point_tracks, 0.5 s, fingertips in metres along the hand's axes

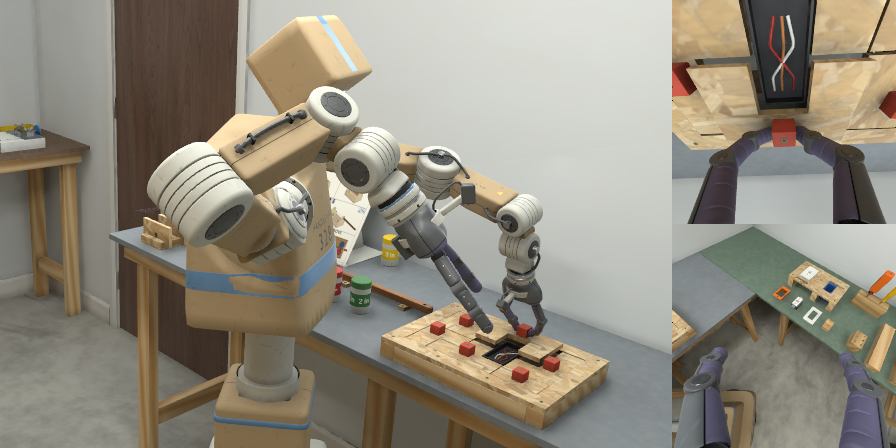R 185 101 1012, 62 77 14, -9 24 -97, 126, tips 0 -74 146, 0 74 147. L 426 237 1762, 17 82 54, -74 -26 63, 19, tips 0 18 145, 0 -18 145. Base. Camera 1675, 7 -95 -31
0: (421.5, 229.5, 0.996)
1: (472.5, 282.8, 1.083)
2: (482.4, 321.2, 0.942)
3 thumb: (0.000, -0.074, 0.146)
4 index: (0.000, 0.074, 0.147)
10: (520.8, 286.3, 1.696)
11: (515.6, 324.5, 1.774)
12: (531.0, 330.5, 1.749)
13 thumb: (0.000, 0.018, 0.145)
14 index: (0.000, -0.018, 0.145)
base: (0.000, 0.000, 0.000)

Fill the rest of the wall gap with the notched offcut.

0: (421.5, 229.5, 0.996)
1: (472.5, 282.7, 1.083)
2: (482.4, 321.1, 0.942)
10: (520.1, 285.9, 1.699)
11: (517.7, 325.2, 1.772)
12: (527.3, 328.9, 1.757)
13 thumb: (0.000, -0.004, 0.134)
14 index: (0.000, 0.014, 0.129)
